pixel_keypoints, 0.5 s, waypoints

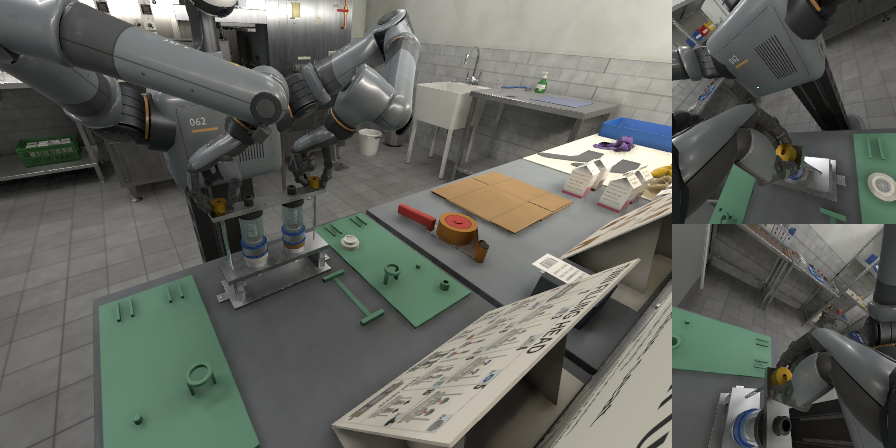R -222 -40 575, -3 84 55, -99 4 -12, 22, tips 17 27 123, 25 66 124, 6 65 124, -14 42 56. L -47 -98 675, -3 83 56, 94 21 -27, 22, tips 16 -28 123, 25 -67 124, 6 -65 124, -14 -43 56. Base. Camera 527, 4 -84 -55

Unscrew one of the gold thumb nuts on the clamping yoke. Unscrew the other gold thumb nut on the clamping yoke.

R371373505387462517378472488t499509498i500495499m500497499r500500500 L478351505483429524473435483t503491498i499505499m500503499r500500500 B500500500
